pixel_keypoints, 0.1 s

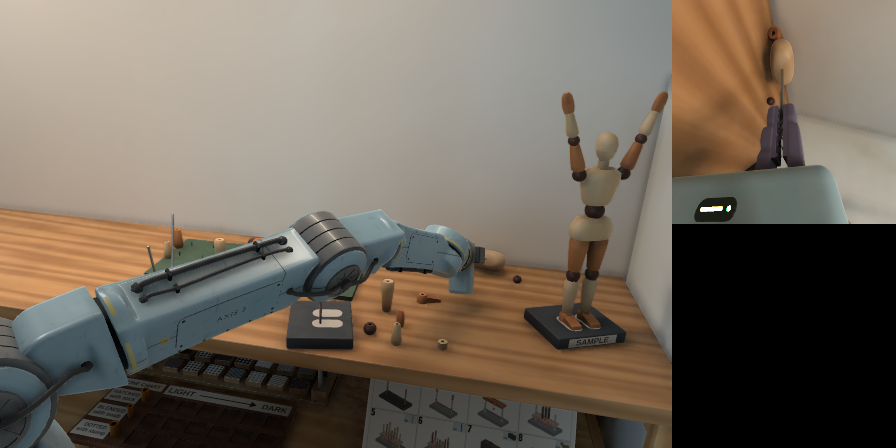R 288 67 1175, 51 9 85, 6 -100 7, 3. Camera 541, 2 -94 -34

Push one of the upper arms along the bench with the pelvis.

R617538497636548498636536498
